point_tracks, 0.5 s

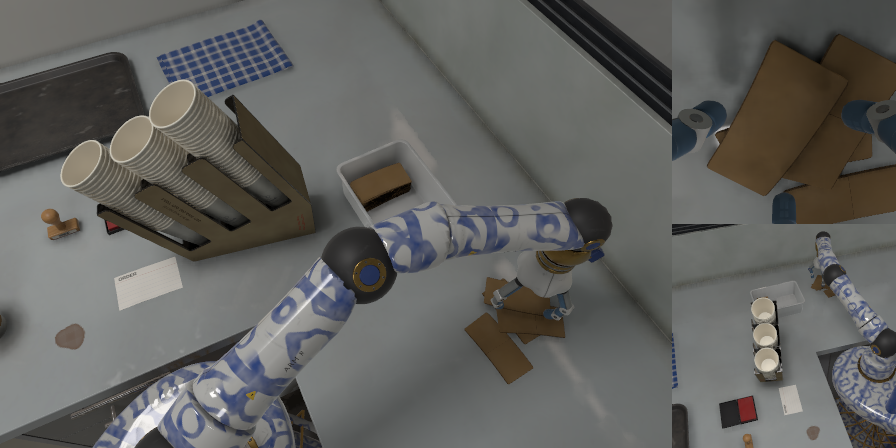R 354 134 837, 4 53 85, -23 83 -51, 84, tips 0 -50 147, 43 25 147, -43 25 147. Base. Camera 831, -3 -52 -86
0: (546.8, 265.6, 0.735)
1: (524.3, 269.9, 0.863)
2: (523.4, 320.5, 0.810)
3: (0.000, -0.050, 0.147)
4: (0.043, 0.025, 0.147)
5: (-0.043, 0.025, 0.147)
base: (0.000, 0.000, 0.000)

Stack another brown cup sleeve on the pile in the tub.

0: (541.5, 271.0, 0.749)
1: (519.5, 274.8, 0.877)
2: (518.5, 325.0, 0.823)
4: (0.044, 0.025, 0.147)
5: (-0.044, 0.025, 0.147)
